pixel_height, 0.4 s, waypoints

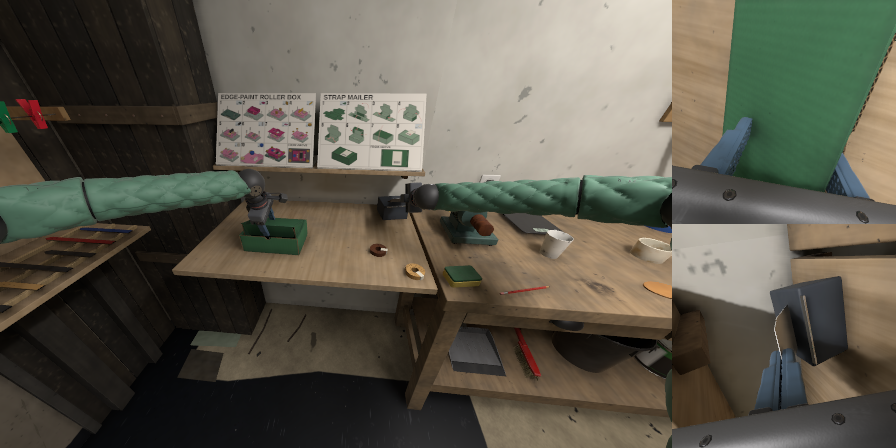R 286 402 864, -10 44 89, 4 90 -44, 0. L -254 446 721, 4 93 36, -11 36 -93, 66. Base. Head -8 31. Camera 538, 0 52 85, 100 0 0

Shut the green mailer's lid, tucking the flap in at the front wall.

R403197136500500500501 L268225091485500501499 B500500500 E501500
